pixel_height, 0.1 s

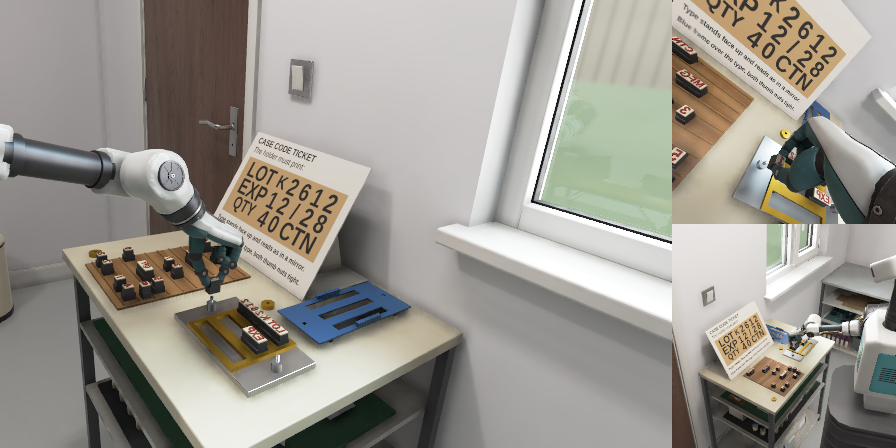R -176 377 735, 0 100 0, 75 0 66, 5, tips 15 32 124, 16 59 125, 7 45 63, -10 43 56, -22 42 50. Base. Camera 458, 4 33 94, 99 -11 0

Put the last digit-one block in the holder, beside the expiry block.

R229289081500500500495t501514495i502486495m500500500r500500500l501500500 B500500500
